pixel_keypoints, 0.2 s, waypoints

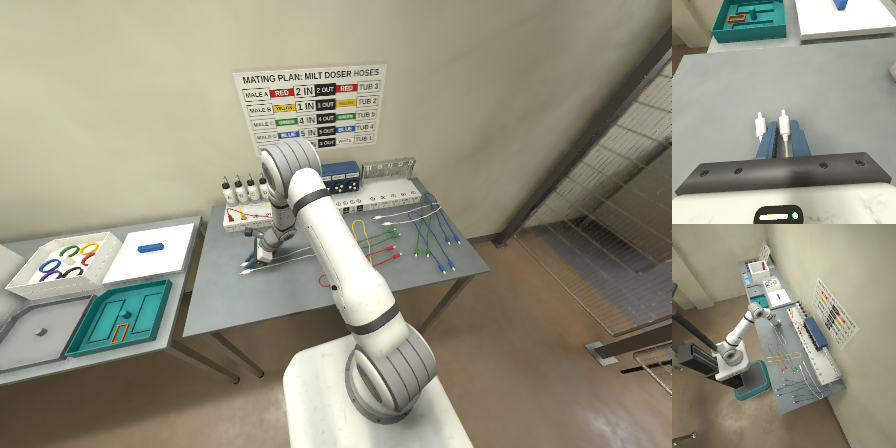R -335 150 862, -70 60 40, -24 -71 66, 17. Base. Head -17 47. Camera 747, 0 -68 -73

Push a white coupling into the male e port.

R430530502413559510413552497 B500500500 E500499
